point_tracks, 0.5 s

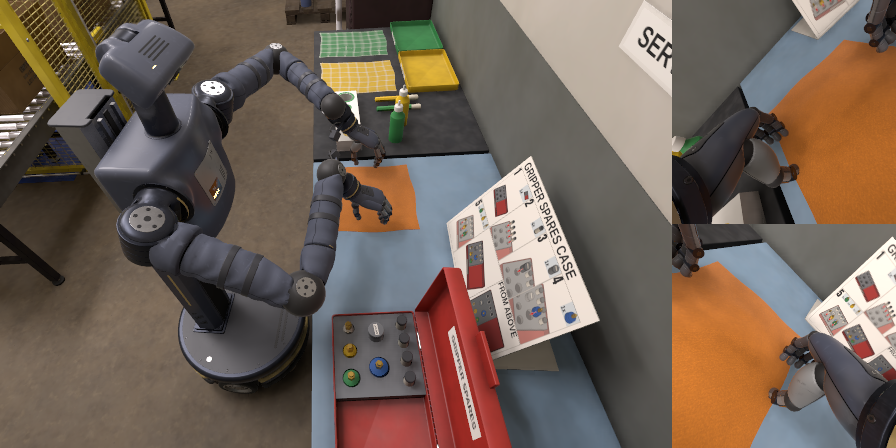R 98 -26 1089, 4 63 78, 99 -13 5, 47, tips 15 16 124, 21 78 125, 4 78 125, -12 79 122, -27 81 109. L 99 -202 1230, 3 62 78, -99 -9 12, 48, tips 15 -15 124, 21 -78 125, 4 -78 125, -12 -79 122, -28 -81 109. Base. Camera 880, -4 -63 -78
0: (370.0, 184.9, 0.995)
1: (357.3, 215.5, 1.087)
2: (380.0, 212.5, 1.090)
3: (0.015, 0.016, 0.124)
4: (0.021, 0.078, 0.125)
5: (0.004, 0.078, 0.125)
6: (-0.012, 0.079, 0.122)
7: (-0.027, 0.081, 0.109)
10: (366.3, 131.8, 1.137)
11: (355.0, 160.8, 1.234)
12: (375.5, 162.3, 1.227)
13: (0.015, -0.015, 0.124)
14: (0.021, -0.078, 0.125)
15: (0.004, -0.078, 0.125)
16: (-0.012, -0.079, 0.122)
17: (-0.028, -0.081, 0.109)
base: (0.000, 0.000, 0.000)

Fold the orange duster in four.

0: (370.6, 193.1, 1.021)
1: (358.1, 222.3, 1.112)
2: (380.4, 219.4, 1.116)
3: (0.015, 0.015, 0.124)
7: (-0.027, 0.082, 0.109)
10: (366.9, 140.2, 1.163)
11: (355.8, 168.0, 1.260)
12: (375.9, 169.5, 1.252)
17: (-0.027, -0.081, 0.109)
